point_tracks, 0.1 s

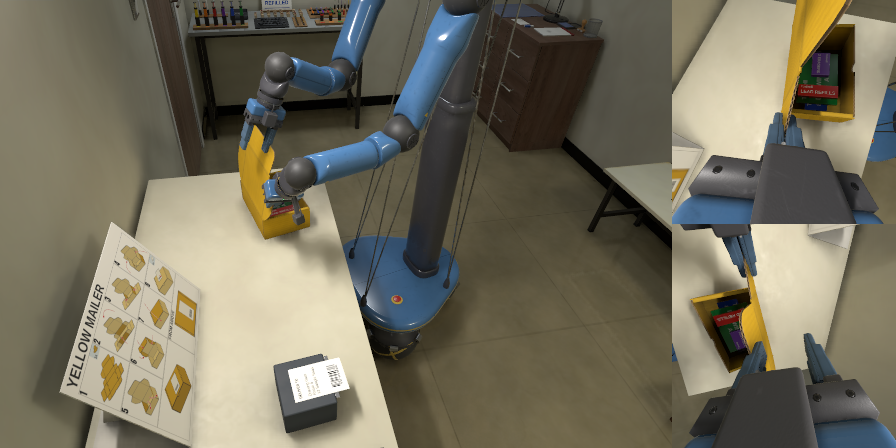R -225 -217 1239, -37 81 45, -81 -4 -59, 55. L -179 -61 1239, -43 25 87, 89 -8 46, 6. Base. Camera 929, 2 -76 -65
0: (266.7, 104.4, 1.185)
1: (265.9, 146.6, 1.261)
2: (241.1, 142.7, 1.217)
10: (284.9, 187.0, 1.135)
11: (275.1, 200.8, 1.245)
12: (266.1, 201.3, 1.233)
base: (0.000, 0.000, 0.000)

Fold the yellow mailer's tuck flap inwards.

0: (273.3, 107.7, 1.201)
1: (273.8, 149.0, 1.279)
2: (249.2, 146.2, 1.236)
10: (284.4, 187.6, 1.135)
11: (273.6, 201.4, 1.243)
12: (266.7, 201.8, 1.234)
